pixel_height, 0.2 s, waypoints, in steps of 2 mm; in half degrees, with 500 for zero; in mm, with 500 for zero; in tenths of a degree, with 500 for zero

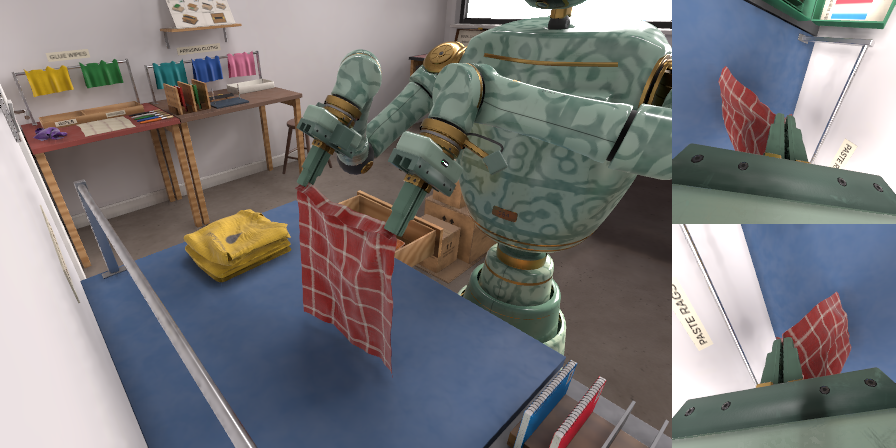R -66 292 670, -49 78 -38, 62 62 48, 2. L 74 292 498, -49 79 -38, -61 -61 -49, 2. Base. Camera 1376, -2 50 87, 100 4 0

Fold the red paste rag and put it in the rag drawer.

R303172551497500503498 L394218550498500503498 B500500500
